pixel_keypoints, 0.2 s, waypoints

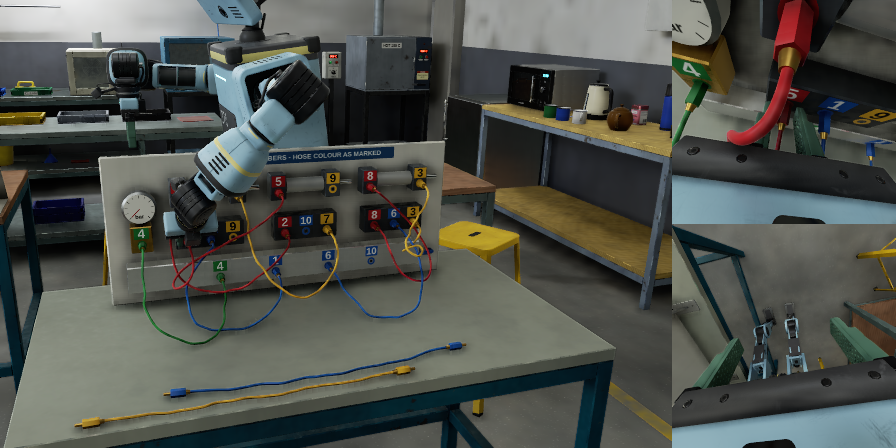R -588 -243 1879, -1 95 30, -32 -29 90, 110. L -344 37 1518, -26 39 88, 94 -9 32, 26. Base. Camera 671, 1 -95 -30

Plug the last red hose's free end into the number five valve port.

R293310500 L357485470364515473343518473 B500500500
